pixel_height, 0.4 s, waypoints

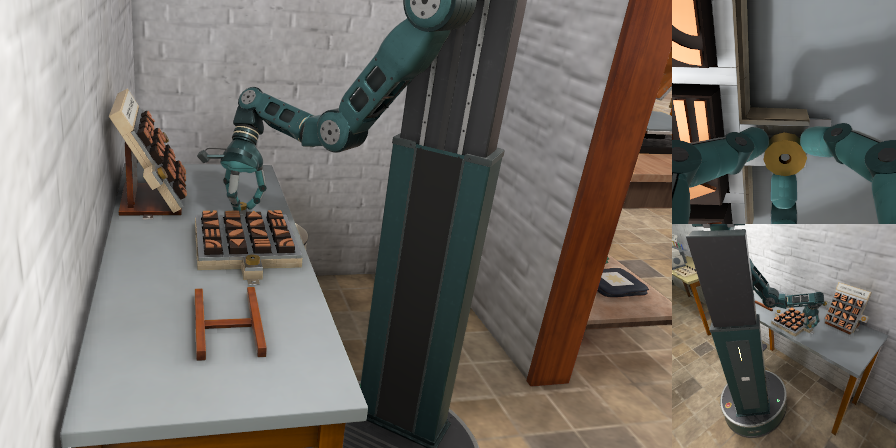R -179 590 1401, 0 100 0, 26 0 97, 26, tips 0 -21 153, 19 11 152, -18 11 153. Base. Camera 637, 4 41 91, 100 -9 0

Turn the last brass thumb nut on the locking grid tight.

R240203045500573499482t500510495i488494494m514492493 B500500500
